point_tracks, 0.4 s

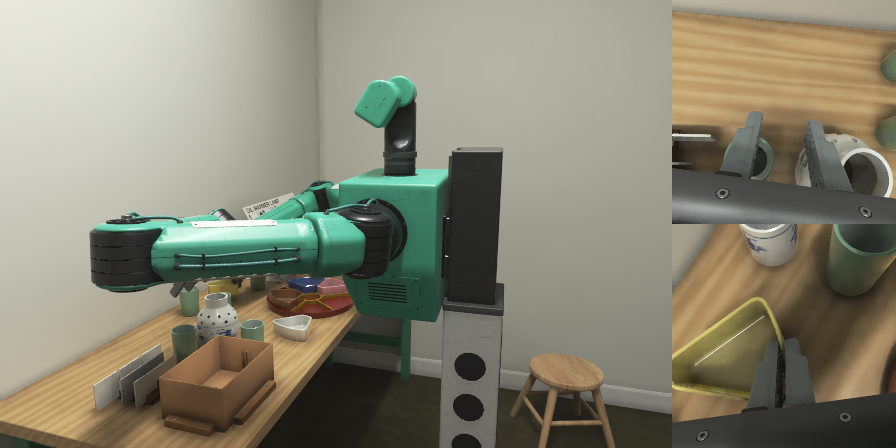R -316 189 1597, -18 67 72, 95 -8 31, 4. L -371 156 1208, -57 70 44, 45 -19 87, 36. Base. Camera 559, -1 -98 -20
0: (237.5, 259.0, 1.510)
1: (232.2, 282.6, 1.593)
2: (239.7, 281.7, 1.600)
10: (203.7, 254.3, 1.155)
11: (189.4, 284.1, 1.232)
12: (172.8, 291.1, 1.183)
base: (0.000, 0.000, 0.000)

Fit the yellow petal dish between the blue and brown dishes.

0: (249.7, 253.6, 1.526)
1: (238.0, 278.5, 1.597)
2: (243.7, 277.3, 1.608)
10: (203.6, 254.4, 1.155)
11: (189.4, 284.1, 1.232)
12: (172.7, 291.1, 1.183)
